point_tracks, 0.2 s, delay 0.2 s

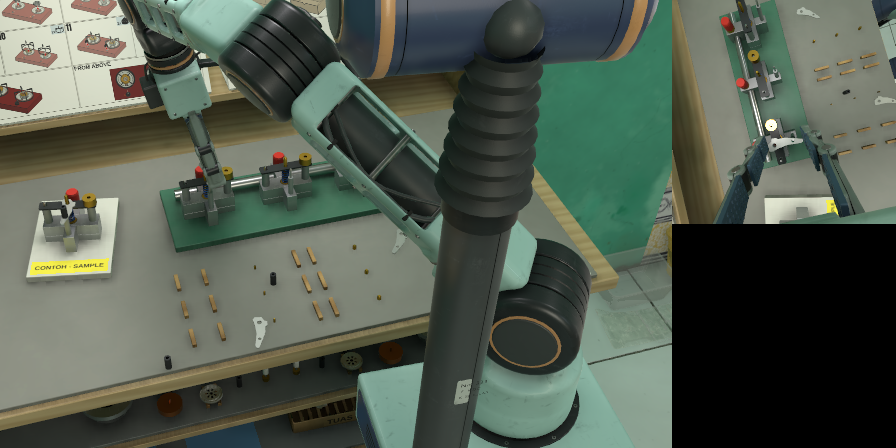R -186 -92 1377, 18 69 70, 31 63 -71, 54. Camera 979, 2 -75 -66
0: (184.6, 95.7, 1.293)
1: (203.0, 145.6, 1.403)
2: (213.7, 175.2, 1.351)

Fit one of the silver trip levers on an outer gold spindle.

0: (184.5, 101.2, 1.298)
1: (202.9, 151.2, 1.407)
2: (213.4, 179.0, 1.357)
